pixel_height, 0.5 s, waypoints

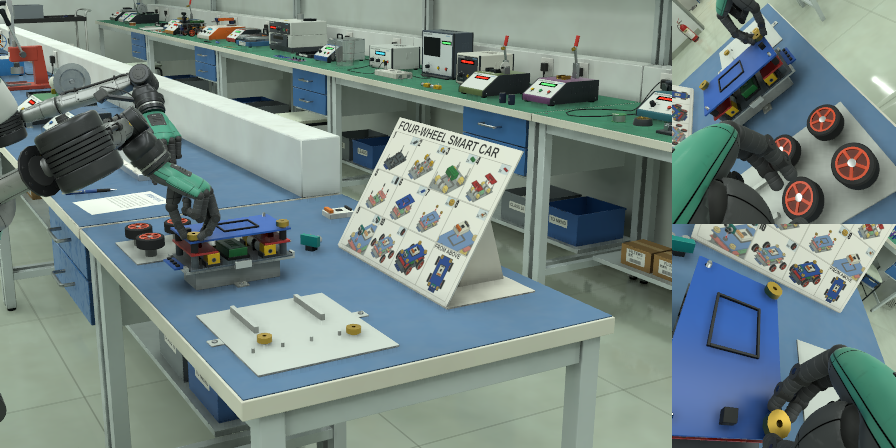R -262 471 1640, 0 100 1, 100 0 7, 16, tips 15 31 124, 24 62 125, 5 61 125, -10 43 56, -22 42 51. L -394 446 1998, 0 100 0, -45 0 89, 31, tips 15 -23 124, 24 -70 125, 6 -70 125, -10 -40 66, -22 -39 60. Base. Camera 583, 0 27 96, 100 1 0

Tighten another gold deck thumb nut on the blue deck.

R193231112500633500485t502515495i498492497m500494497r500501500l500500500 L155175137500500500499t500500500i500500500m500500500r500500499l501500500 B500500500
